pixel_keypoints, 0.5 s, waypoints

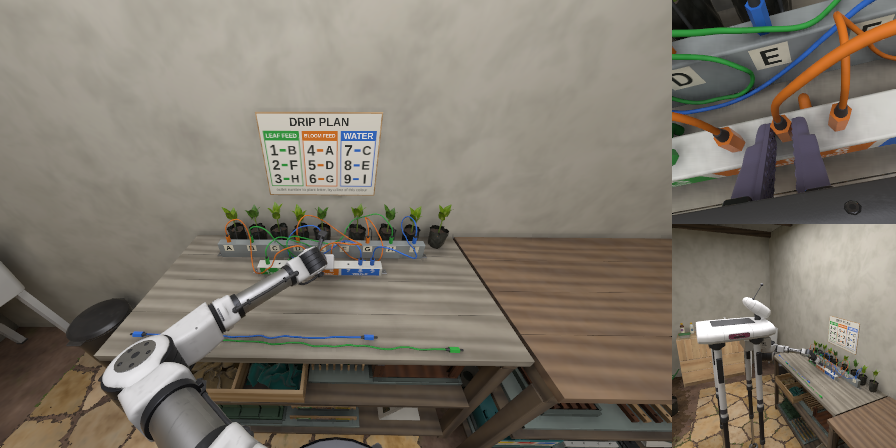R -60 137 814, 1 17 99, 100 1 -2, 15. Base. Head 0 34. Camera 1434, 0 -83 -57

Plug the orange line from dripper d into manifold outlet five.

R479554499477555499489555499 B500500500 E501500
